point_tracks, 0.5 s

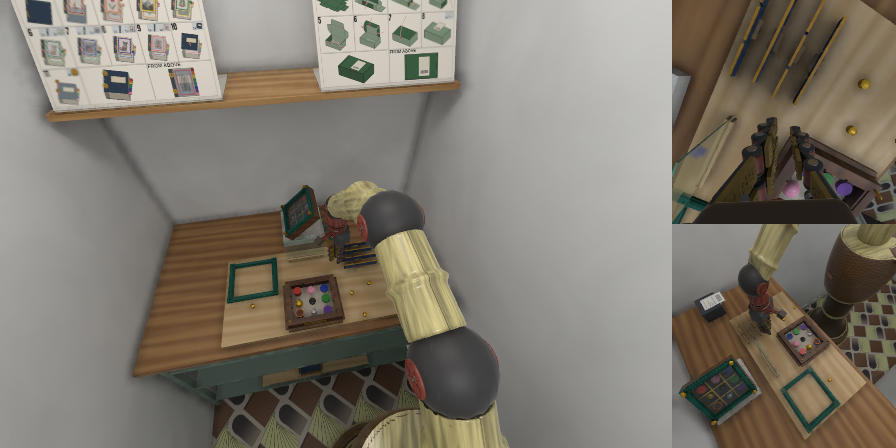R 2 133 1068, -1 68 73, 67 54 -50, 16. Base. Camera 988, 0 -67 -74
0: (335.8, 237.1, 0.980)
1: (332.5, 253.8, 1.077)
2: (338.6, 259.3, 1.059)
base: (0.000, 0.000, 0.000)

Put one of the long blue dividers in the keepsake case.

0: (359.2, 229.2, 1.027)
1: (356.0, 245.1, 1.127)
2: (358.2, 251.9, 1.103)
